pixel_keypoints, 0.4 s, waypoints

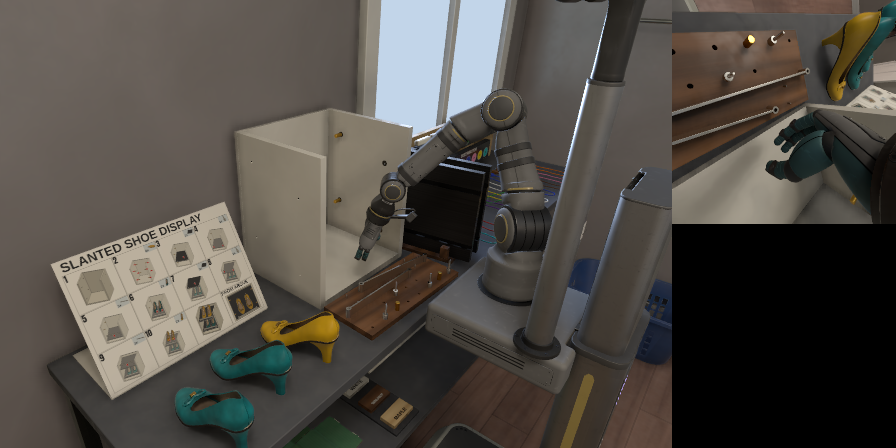R 83 76 1320, -8 44 89, -53 74 -42, 22, tips 13 22 104, 20 57 105, 5 57 105. Base. Camera 773, 2 -89 -45

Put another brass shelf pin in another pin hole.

R555518464548561448547575441t500500500i500501500m500501500 B500500500
